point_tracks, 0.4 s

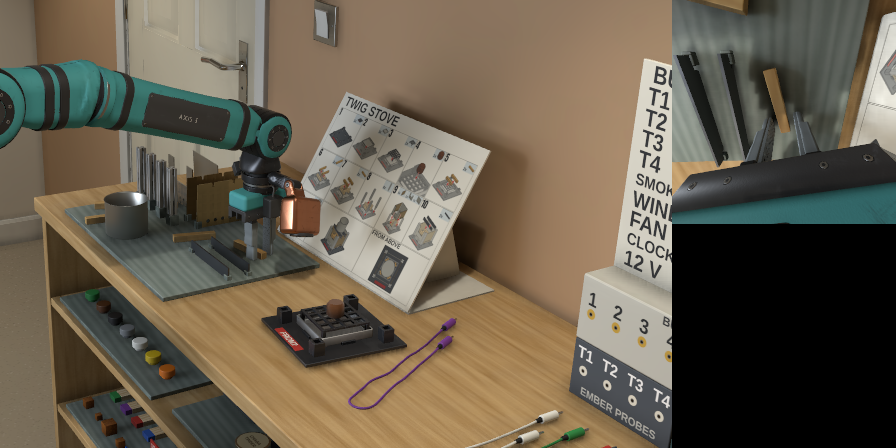R -139 48 1982, -4 93 37, 72 -23 66, 28. Base. Camera 795, 4 -93 -36
0: (259.8, 187.0, 1.939)
1: (248.9, 252.3, 1.967)
2: (268.9, 245.9, 1.998)
base: (0.000, 0.000, 0.000)

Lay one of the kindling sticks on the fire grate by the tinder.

0: (259.9, 187.5, 1.938)
1: (254.9, 250.9, 1.976)
2: (263.2, 248.2, 1.989)
